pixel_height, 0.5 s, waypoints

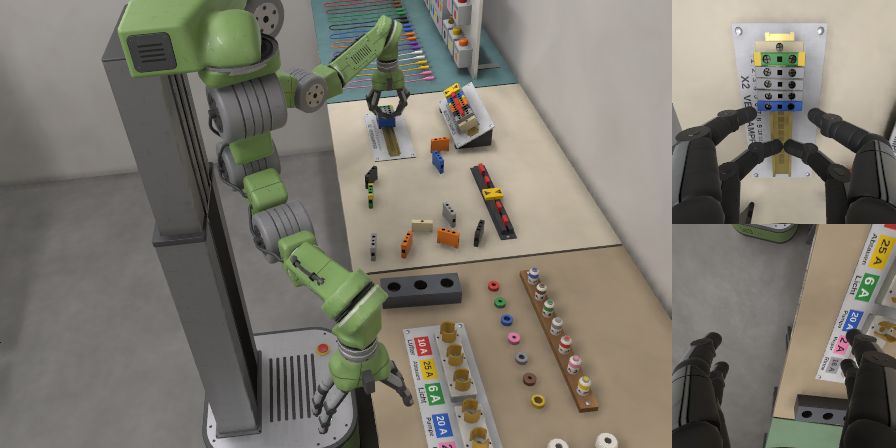R -21 914 603, 0 100 0, 95 0 30, 126, tips 18 -74 147, 18 74 147, -18 74 147, -18 -74 147. L 87 988 1643, 1 100 2, 100 -1 6, 52, tips 19 32 144, 18 -36 145, -18 -9 140, -18 8 140. Base. Camera 1057, -5 65 76, 100 7 0

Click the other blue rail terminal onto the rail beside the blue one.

R362404142500499500500r500500500 L408123089499577501536t500519503i500484502m500460507r500541507 B500500500
